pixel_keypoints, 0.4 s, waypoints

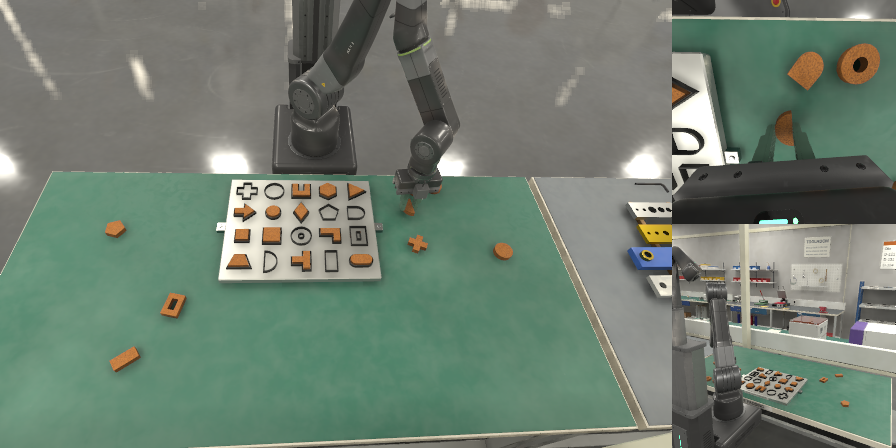R 198 -52 1077, -8 59 80, 99 -8 15, 23. Base. Camera 853, 7 -59 -80

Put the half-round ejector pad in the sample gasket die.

R576414459562461466569462460
